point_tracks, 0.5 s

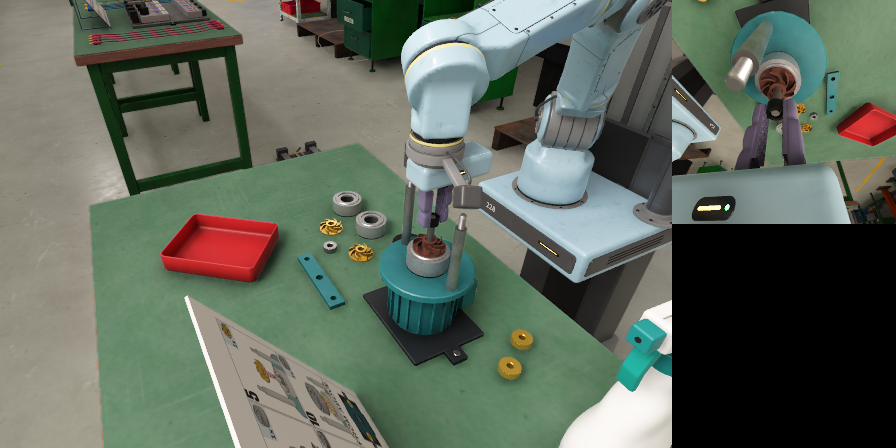R 123 -10 604, 3 81 58, -90 27 -33, 16. Camera 1364, -2 -81 -58
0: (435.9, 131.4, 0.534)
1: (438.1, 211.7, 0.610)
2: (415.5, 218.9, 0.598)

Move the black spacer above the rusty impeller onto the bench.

0: (453.1, 92.7, 0.565)
1: (446.7, 173.9, 0.641)
2: (437.7, 178.9, 0.631)
